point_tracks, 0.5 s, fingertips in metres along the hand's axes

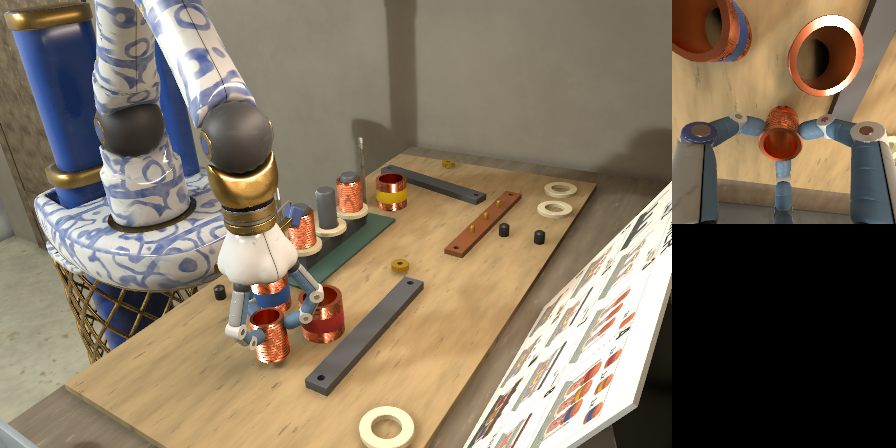R -82 132 711, 8 89 46, 58 33 -74, 38, tips 0 -31 136, 22 12 132, -22 12 132. Base. Camera 498, -9 -88 -46
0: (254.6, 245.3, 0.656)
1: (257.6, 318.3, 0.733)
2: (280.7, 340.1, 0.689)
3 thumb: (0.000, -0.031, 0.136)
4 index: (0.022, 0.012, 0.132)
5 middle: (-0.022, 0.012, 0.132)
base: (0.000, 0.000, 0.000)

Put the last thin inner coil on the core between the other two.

0: (262.9, 157.9, 0.669)
1: (266.5, 241.0, 0.740)
2: (286.3, 252.2, 0.709)
3 thumb: (0.000, -0.024, 0.132)
4 index: (0.014, 0.007, 0.128)
5 middle: (-0.015, 0.007, 0.128)
